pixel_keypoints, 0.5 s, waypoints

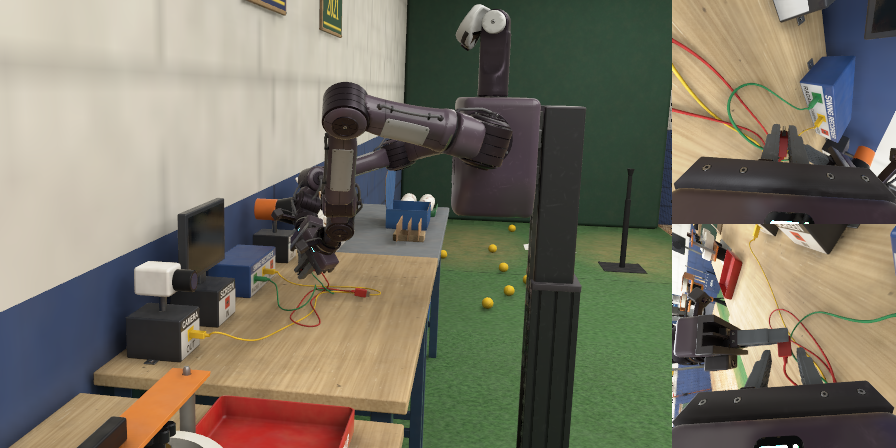R -75 103 1935, 4 75 -66, -48 59 65, 36. L -90 123 1901, -48 59 65, -46 -80 39, 11. Base. Camera 558, 2 -98 -18

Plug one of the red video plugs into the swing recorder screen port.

R470514493472563499469569487 L486530500463565499466574501
